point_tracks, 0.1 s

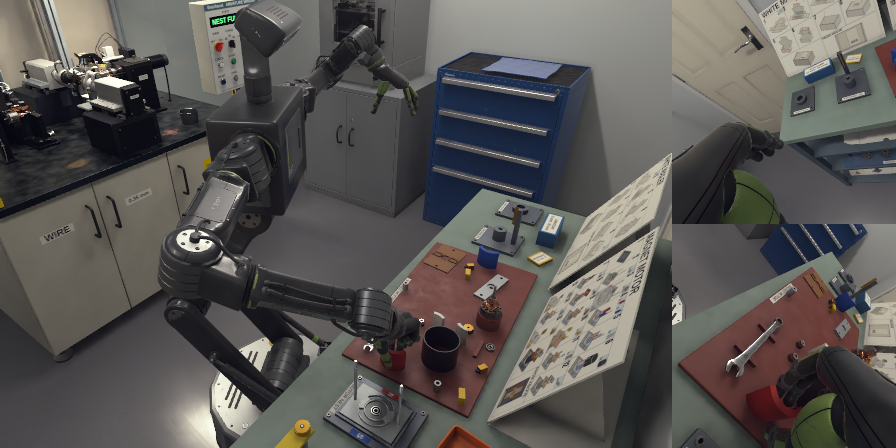R 112 261 943, 13 87 47, 43 -48 77, 24, tips 15 27 125, 24 67 126, 6 67 125, -10 40 66, -21 39 60. L 172 -338 1412, 1 85 53, -99 -7 13, 96, tips 15 12 123, 21 -106 124, 4 -106 125, -13 -107 122, -28 -104 102. Base. Camera 775, -1 -85 -53
0: (386.1, 306.3, 0.887)
1: (387.3, 361.5, 0.926)
2: (394.7, 346.2, 0.960)
3: (0.015, 0.027, 0.125)
4: (0.024, 0.067, 0.126)
5: (0.006, 0.067, 0.125)
6: (-0.010, 0.040, 0.066)
7: (-0.021, 0.039, 0.060)
10: (394.8, 69.0, 1.348)
11: (373.1, 109.2, 1.420)
12: (412.1, 110.7, 1.405)
13: (0.015, 0.012, 0.123)
14: (0.021, -0.106, 0.124)
15: (0.004, -0.106, 0.125)
16: (-0.013, -0.107, 0.122)
17: (-0.028, -0.104, 0.102)
base: (0.000, 0.000, 0.000)

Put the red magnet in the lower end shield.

0: (386.2, 306.0, 0.887)
1: (387.6, 360.9, 0.927)
2: (394.6, 346.3, 0.959)
3: (0.015, 0.031, 0.125)
4: (0.024, 0.064, 0.126)
5: (0.006, 0.064, 0.125)
10: (394.8, 69.0, 1.348)
11: (373.0, 109.1, 1.420)
12: (412.0, 110.7, 1.405)
